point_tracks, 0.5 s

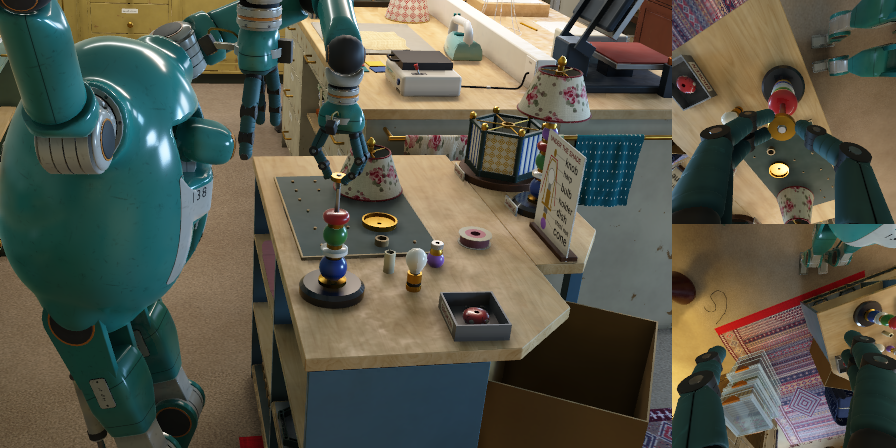R -111 -131 1221, -5 91 42, 13 -41 90, 126, tips 0 -75 146, 12 74 147, -12 74 147. L 4 -99 1693, -6 91 42, -94 -19 27, 23, tips 0 20 145, 12 -18 147, -12 -21 146. Base. Camera 1651, 6 -91 -42
0: (257.8, 45.2, 1.171)
1: (244.9, 147.1, 1.155)
2: (266.6, 114.5, 1.287)
3: (0.000, -0.075, 0.146)
4: (0.012, 0.074, 0.147)
5: (-0.012, 0.074, 0.147)
10: (340.7, 113.3, 1.642)
11: (326.5, 170.4, 1.698)
12: (347.4, 174.2, 1.687)
13: (0.000, 0.020, 0.145)
14: (0.012, -0.018, 0.147)
15: (-0.012, -0.021, 0.146)
base: (0.000, 0.000, 0.000)

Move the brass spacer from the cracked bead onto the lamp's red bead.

0: (257.9, 45.3, 1.171)
1: (244.9, 147.2, 1.155)
2: (266.6, 114.5, 1.287)
10: (338.9, 141.7, 1.666)
11: (328.4, 197.8, 1.720)
12: (341.8, 200.4, 1.713)
13: (0.000, 0.012, 0.143)
14: (0.012, -0.013, 0.145)
15: (-0.012, -0.014, 0.144)
